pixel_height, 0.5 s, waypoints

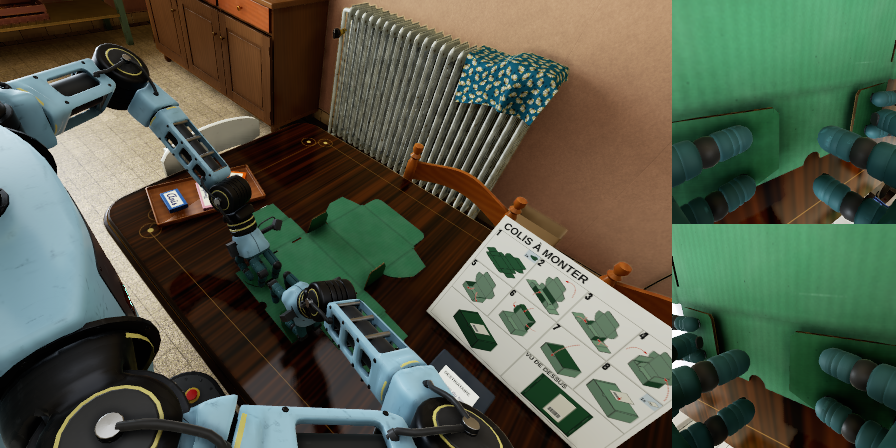R -23 694 392, -36 85 40, 57 53 -63, 41, tips 19 -28 112, 19 29 113, -19 29 113, -19 -28 112. L -82 696 456, 36 84 -40, 56 -54 -63, 38, tips 19 28 112, 19 -26 111, -19 -26 111, -19 27 112. Base. Camera 715, 9 72 69, 99 -13 0

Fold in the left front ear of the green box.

R299299106492500493500t500500499i500500499m500499499r500500500 L252246105508501508504t500500500i500497502m500498500r500500500 B500500500
